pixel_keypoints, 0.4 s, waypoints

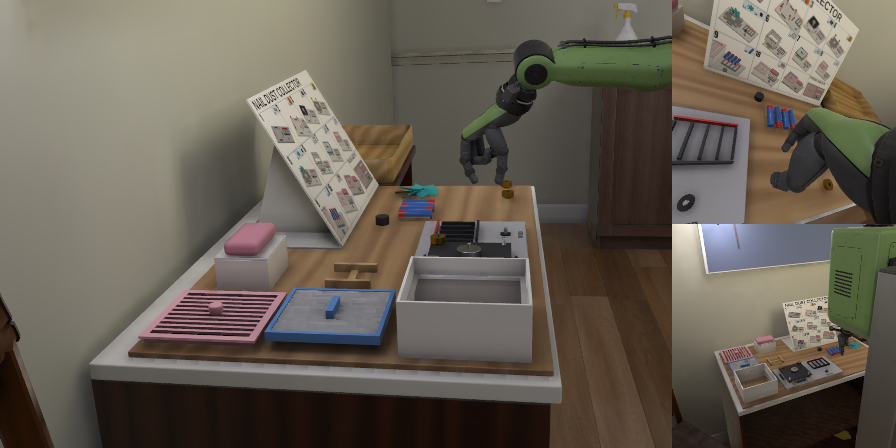R 275 -86 1433, 14 96 25, -74 -7 67, 21, tips 15 22 124, 15 72 125, 6 43 74, -10 41 66. Base. Camera 1238, -6 -95 -30

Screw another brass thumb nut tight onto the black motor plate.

R668337583677429582661423588t500500500i500500500m500500500r500500500
